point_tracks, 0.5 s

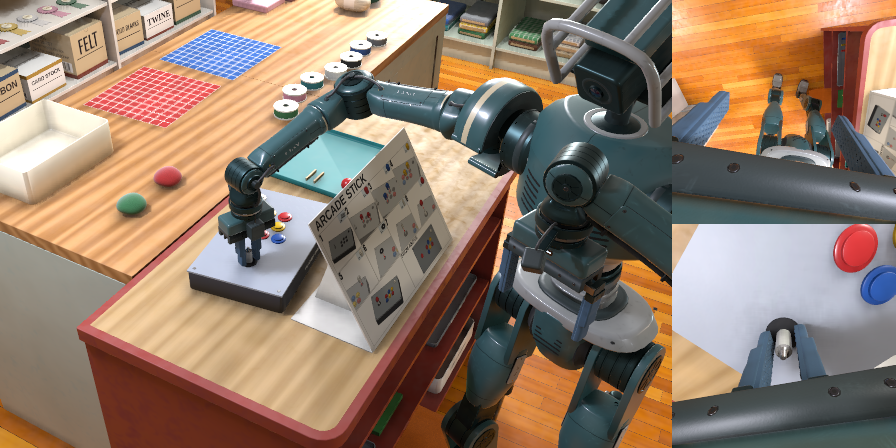R -187 70 1631, -3 79 61, 80 -35 49, 24. L 274 109 1009, -3 80 60, -65 -47 60, 110. Base. Camera 1114, 2 -80 -60
0: (245.3, 210.9, 1.557)
1: (239.2, 259.4, 1.620)
2: (256.6, 251.9, 1.641)
10: (559.5, 233.4, 0.937)
11: (503.1, 279.3, 1.048)
12: (582.2, 331.9, 0.970)
base: (0.000, 0.000, 0.000)

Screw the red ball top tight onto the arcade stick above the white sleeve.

0: (242.4, 201.9, 1.565)
1: (235.1, 251.1, 1.626)
2: (255.0, 242.7, 1.650)
